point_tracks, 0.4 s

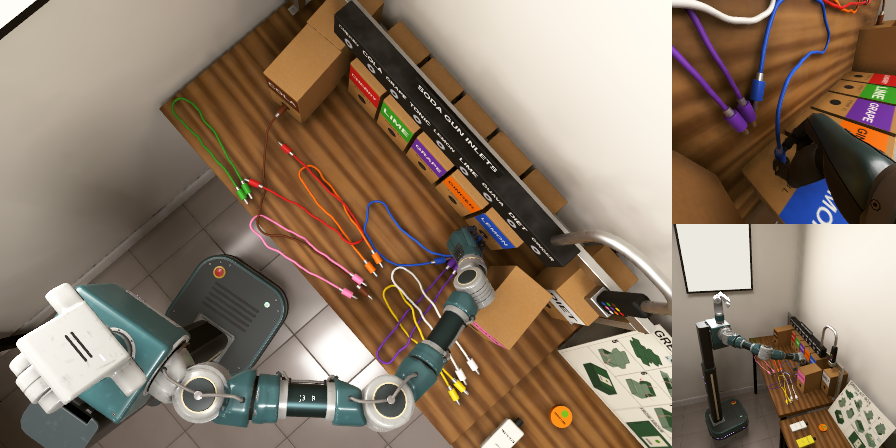R 359 42 1286, 68 -24 69, -67 -60 45, 4, tips 15 33 124, 15 60 126, 7 45 62, -10 44 56, -22 42 51. Base. Camera 1338, 1 -9 -100
0: (451.1, 252.6, 1.203)
1: (479.3, 242.2, 1.281)
2: (471.8, 236.4, 1.291)
3: (0.015, 0.033, 0.124)
4: (0.015, 0.060, 0.126)
5: (0.007, 0.045, 0.062)
6: (-0.010, 0.044, 0.056)
7: (-0.022, 0.042, 0.051)
base: (0.000, 0.000, 0.000)

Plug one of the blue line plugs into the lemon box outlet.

0: (453.8, 249.5, 1.204)
1: (481.4, 238.7, 1.282)
2: (475.2, 233.9, 1.291)
3: (0.017, 0.063, 0.110)
4: (0.022, 0.026, 0.109)
5: (0.007, 0.045, 0.063)
6: (-0.010, 0.043, 0.056)
